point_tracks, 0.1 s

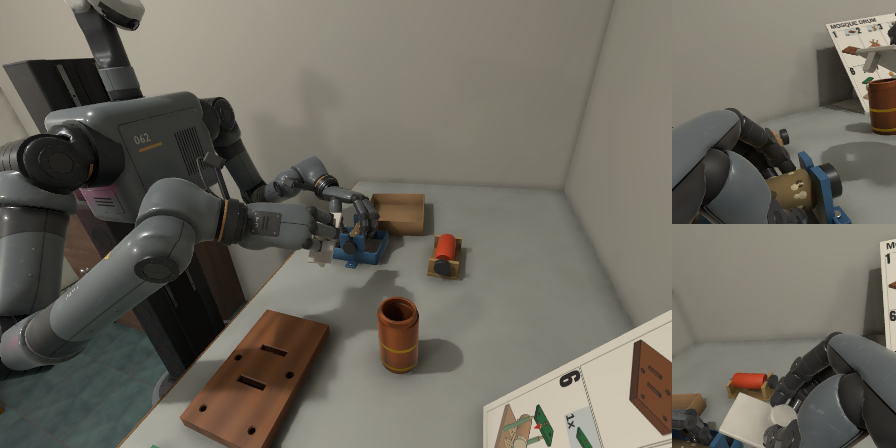R -28 10 514, 46 21 86, 88 1 -47, 16, tips 17 30 123, 25 62 124, 6 64 124, -14 43 57. L 43 25 685, 21 96 -17, -79 26 56, 30, tips 17 -25 123, 26 -71 125, 6 -72 124, -15 -69 121. Base. Camera 1204, -11 -87 -48
0: (274.0, 211.7, 0.411)
1: (309.6, 228.5, 0.523)
2: (328.0, 228.9, 0.506)
3: (0.017, 0.030, 0.123)
4: (0.025, 0.062, 0.124)
5: (0.006, 0.064, 0.124)
6: (-0.014, 0.043, 0.057)
10: (343.0, 184.0, 0.705)
11: (345.3, 236.6, 0.699)
12: (363.4, 231.2, 0.672)
13: (0.017, -0.025, 0.123)
14: (0.026, -0.071, 0.125)
15: (0.006, -0.072, 0.124)
16: (-0.015, -0.069, 0.121)
base: (0.000, 0.000, 0.000)

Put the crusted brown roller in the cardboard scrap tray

0: (274.0, 211.6, 0.411)
1: (313.3, 228.5, 0.519)
2: (324.2, 228.7, 0.509)
3: (0.020, 0.057, 0.112)
4: (0.024, 0.048, 0.119)
5: (0.006, 0.049, 0.118)
6: (-0.013, 0.043, 0.057)
10: (342.2, 176.5, 0.697)
11: (347.3, 228.9, 0.686)
12: (360.0, 224.9, 0.667)
13: (0.019, -0.050, 0.115)
14: (0.025, -0.053, 0.120)
15: (0.006, -0.063, 0.122)
16: (-0.015, -0.064, 0.120)
